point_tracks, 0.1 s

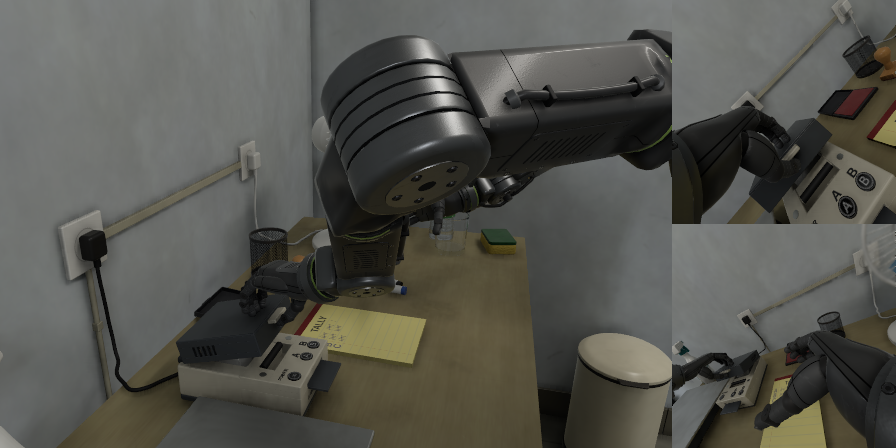R 127 2 954, -48 62 -62, -86 -17 49, 81, tips 13 -10 103, 18 89 104, 4 89 105, -11 90 102, -23 88 86. L -91 126 782, -34 78 53, 74 56 -36, 26, tips 15 -23 104, 18 -62 106, 3 -61 105, -10 -56 102, -24 -59 92. Camera 508, 0 -94 -34
0: (434.1, 184.2, 1.029)
1: (436.1, 229.3, 0.930)
2: (382.3, 219.3, 0.979)
3: (0.013, -0.010, 0.103)
4: (0.018, 0.089, 0.104)
5: (0.004, 0.089, 0.105)
6: (-0.011, 0.090, 0.102)
7: (-0.023, 0.088, 0.086)
10: (296.3, 247.4, 0.719)
11: (282.3, 322.0, 0.774)
12: (259.5, 301.7, 0.790)
13: (0.015, -0.023, 0.104)
14: (0.018, -0.062, 0.106)
15: (0.003, -0.061, 0.105)
16: (-0.010, -0.056, 0.102)
17: (-0.024, -0.059, 0.092)

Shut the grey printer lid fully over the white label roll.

0: (434.1, 184.2, 1.029)
1: (436.0, 229.2, 0.930)
2: (382.3, 219.2, 0.979)
6: (-0.010, 0.090, 0.102)
10: (314.0, 275.8, 0.717)
11: (288.2, 339.8, 0.782)
12: (267.1, 315.5, 0.794)
13: (0.013, -0.022, 0.104)
14: (0.018, -0.062, 0.105)
